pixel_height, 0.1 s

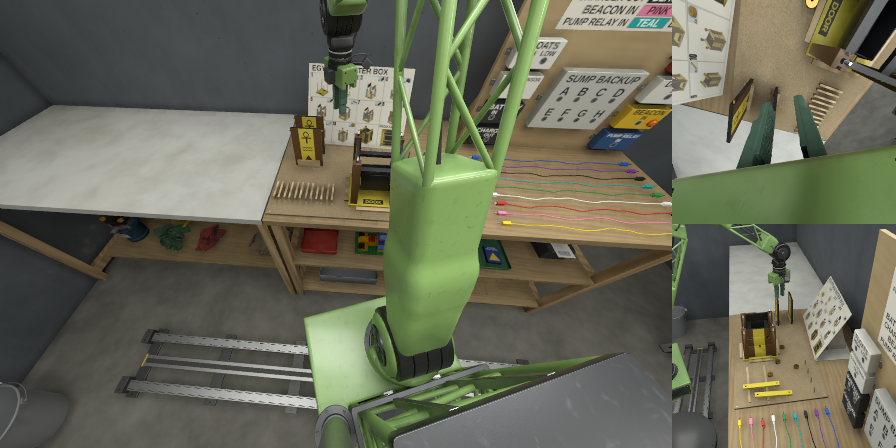R 12 373 733, 1 100 0, 49 0 -87, 26. Camera 599, 0 81 59, 100 0 0

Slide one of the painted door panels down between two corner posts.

R327107221500524501500
